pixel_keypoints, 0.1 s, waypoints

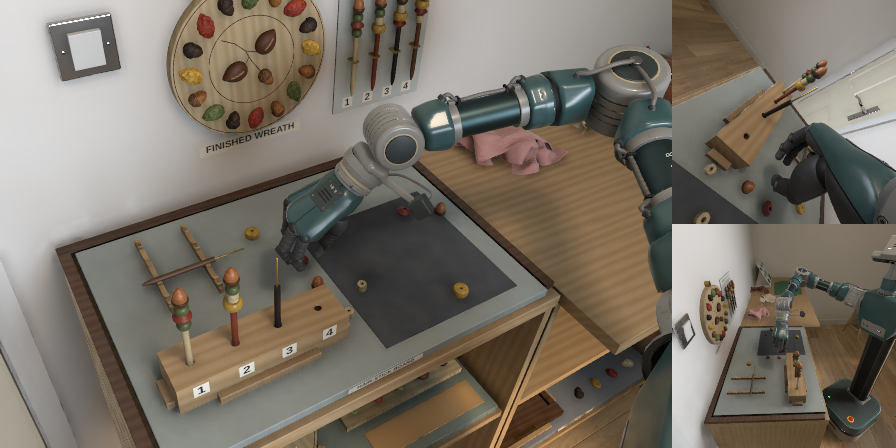R -41 46 957, -21 60 77, -81 34 -48, 20, tips 15 30 124, 24 65 126, 7 64 125, -10 40 66, -21 39 60. Base. Camera 785, 5 -74 -67

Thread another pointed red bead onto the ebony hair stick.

R487471500484538501459554499t500498501i500502501m499499499r500499499l500500500 B500500500
